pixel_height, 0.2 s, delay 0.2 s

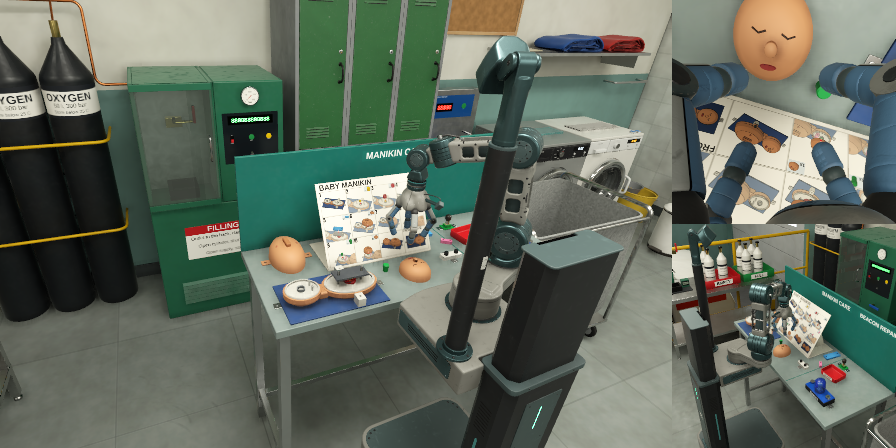R 276 682 1237, -1 100 1, -100 -1 4, 79, tips 0 -49 158, 49 0 157, 0 49 158, -49 0 157. Base. Camera 836, 2 47 88, 100 -5 0

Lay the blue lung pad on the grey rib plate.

R432219156499461500500t500500500i501500500m500501500r499500500 B500500500
